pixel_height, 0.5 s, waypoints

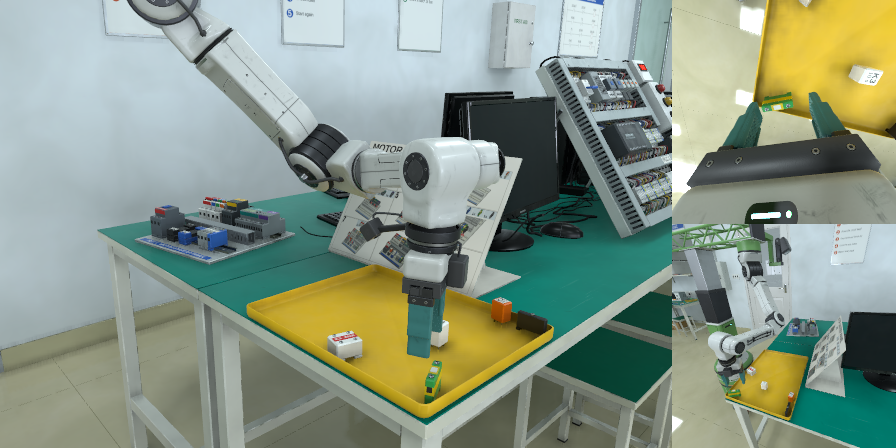R 120 330 650, -2 100 1, 38 0 93, 67. Base. Camera 418, 0 26 96, 100 0 0

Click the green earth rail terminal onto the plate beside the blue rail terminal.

R441351074498499498500 B500500500
